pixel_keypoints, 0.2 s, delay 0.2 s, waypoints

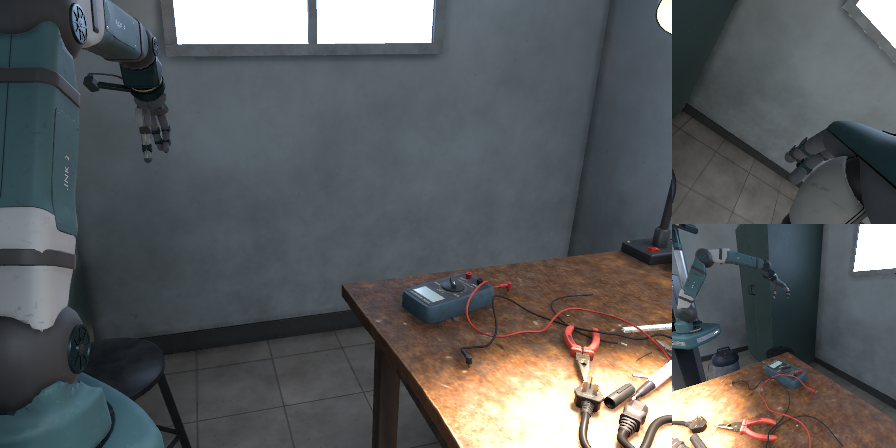R -375 -152 1064, 0 94 34, -8 -34 94, 92, tips 15 -12 123, 19 106 124, 4 85 123. Camera 485, 0 -94 -35

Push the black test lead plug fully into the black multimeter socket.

R313301500314396509326382491t500500500i496500500m502458456
